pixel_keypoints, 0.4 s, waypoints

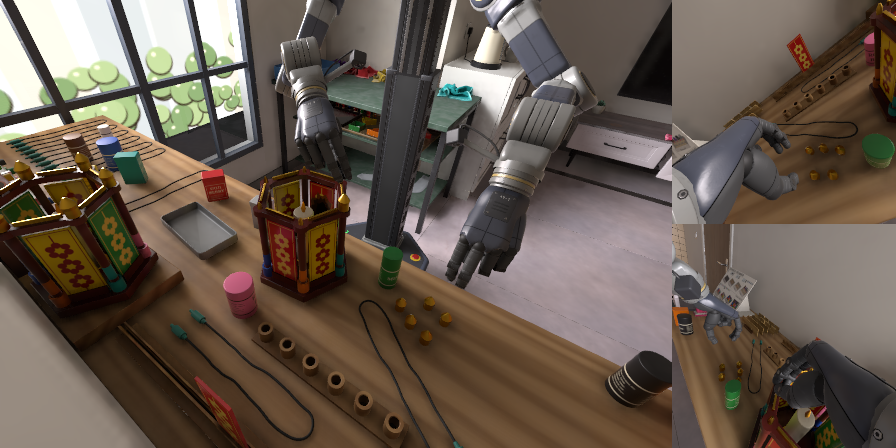R 12 -92 571, 34 86 39, -5 43 -90, 0, tips 15 41 124, 24 50 125, 6 50 125, -10 41 60, -21 40 54. L 206 70 511, -5 77 64, 55 -51 66, 37, tips 15 -21 124, 24 -73 125, 6 -73 125, -10 -40 66, -21 -39 59. Base. Camera 1307, 4 -77 -64

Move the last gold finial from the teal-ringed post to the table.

R482325501506421501505426501t500504499i499498499m500498499r500500500l500500500 L616394451603485460584512458t500500500i500500500m500500500r500500500l500499499 B500500500
